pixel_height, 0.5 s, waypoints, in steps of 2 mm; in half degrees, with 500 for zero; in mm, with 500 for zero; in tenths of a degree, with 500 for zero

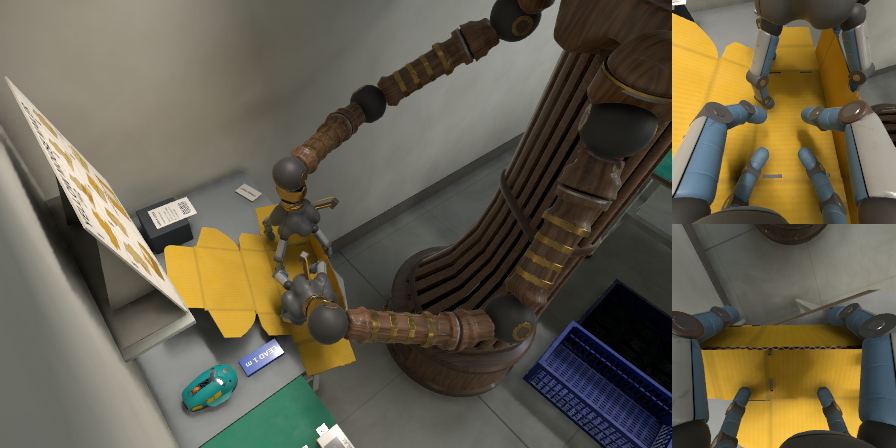R -48 983 775, 6 100 2, -44 5 -90, 159, tips 0 -89 179, 87 0 179, 0 90 179, -89 0 179. L -38 966 633, -25 64 73, 53 -54 65, 70, tips 0 45 179, 44 0 179, 0 -45 179, -44 0 178. Base. Camera 1808, 5 75 66, 100 -6 0

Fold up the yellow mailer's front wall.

R296246411501501500501t500499501i501500500m500499500r500500500 L301295436501500499562t500526500i526500500m491460499r448491497 B500500500
